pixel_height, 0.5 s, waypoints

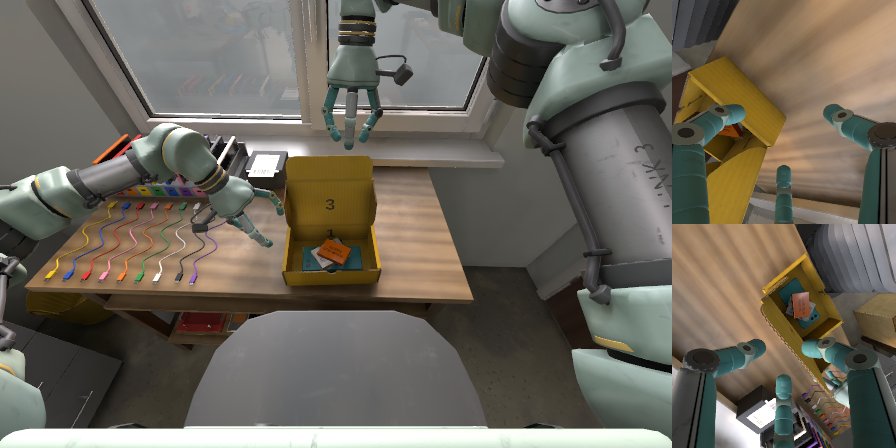R 27 255 447, -4 97 -22, -90 -13 -42, 43, tips 0 -30 146, 26 15 146, -25 14 146. L -172 455 381, 44 90 -1, -89 43 17, 90, tips 0 54 147, 46 -26 147, -46 -27 146. Base. Head 0 49. Camera 536, 0 76 65, 100 0 0

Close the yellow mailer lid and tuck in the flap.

R328141278502486498489t500502501i498499501m501500501 L261250049493480513525t500516500i514492500m486492500 B500500500
